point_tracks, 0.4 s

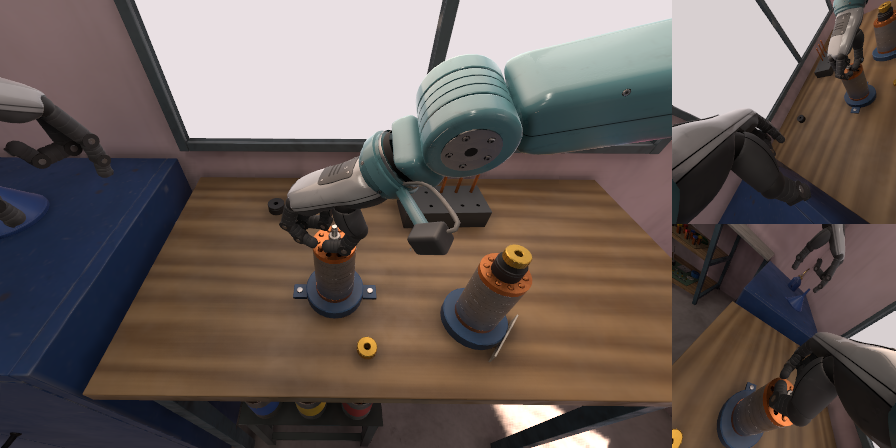R -22 30 375, -8 67 74, -94 -29 16, 0, tips 18 34 106, 19 55 108, 6 45 63. L -283 -37 300, 0 69 72, -52 62 -59, 48, tips 15 -3 124, 15 -90 125, 6 -44 74. Base. Head 1 46. Camera 1268, 0 -69 -72
0: (322.8, 171.2, 0.286)
1: (325.5, 248.5, 0.373)
2: (310.6, 243.7, 0.377)
3: (0.018, 0.034, 0.106)
4: (0.019, 0.055, 0.108)
5: (0.006, 0.045, 0.063)
10: (-53.5, 57.9, 0.213)
11: (20.3, 206.1, 0.280)
12: (92.4, 169.5, 0.320)
13: (0.015, -0.003, 0.124)
14: (0.015, -0.090, 0.125)
15: (0.006, -0.044, 0.074)
base: (0.000, 0.000, 0.000)
head: (0.017, 0.804)

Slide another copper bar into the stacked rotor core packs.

0: (335.2, 127.7, 0.263)
1: (337.4, 222.2, 0.349)
2: (316.2, 212.7, 0.357)
3: (0.017, 0.030, 0.106)
4: (0.018, 0.064, 0.107)
5: (0.006, 0.044, 0.072)
10: (-53.7, 58.2, 0.213)
11: (20.0, 206.4, 0.280)
12: (92.4, 169.7, 0.320)
15: (0.006, -0.044, 0.073)
